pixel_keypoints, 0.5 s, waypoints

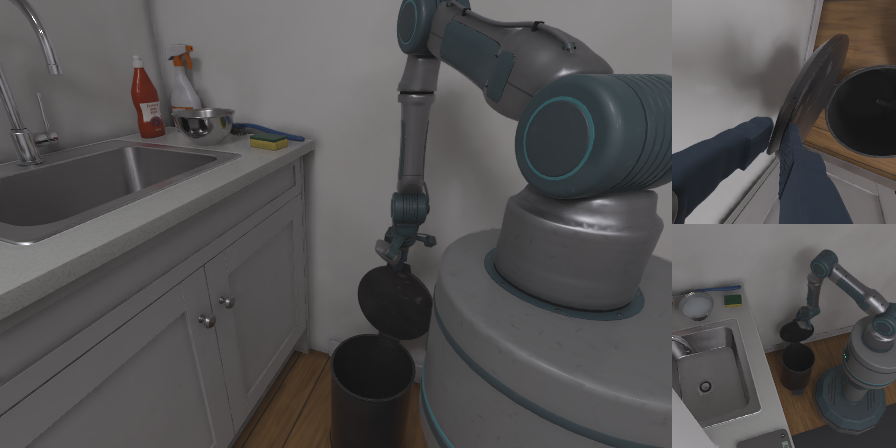R 179 116 1021, 4 62 78, -47 70 -54, 14. Camera 1163, 1 -90 -43

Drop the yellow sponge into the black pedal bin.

R569427396561472406557483402
